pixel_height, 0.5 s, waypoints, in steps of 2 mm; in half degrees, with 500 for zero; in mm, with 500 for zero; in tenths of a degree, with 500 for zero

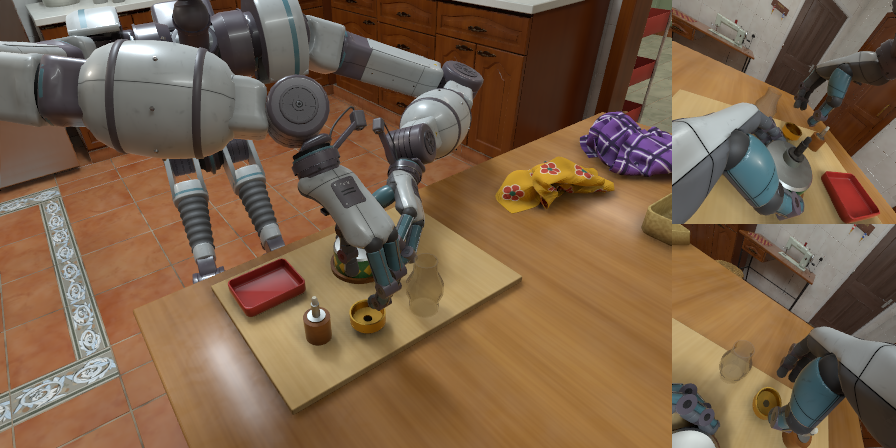R 12 465 528, 1 100 1, 54 0 -84, 50, tips 22 21 153, 34 89 154, 9 94 154. L 12 522 676, -74 47 -49, -55 1 84, 84, tips 22 -7 153, 30 -111 155, 6 -111 154. Base. Camera 1388, -4 57 82, 100 7 0

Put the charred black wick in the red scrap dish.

R359223482496500498489t500507501i499496500m500494500 L362247433500500500485t497483500i500511500m500507499 B500500500
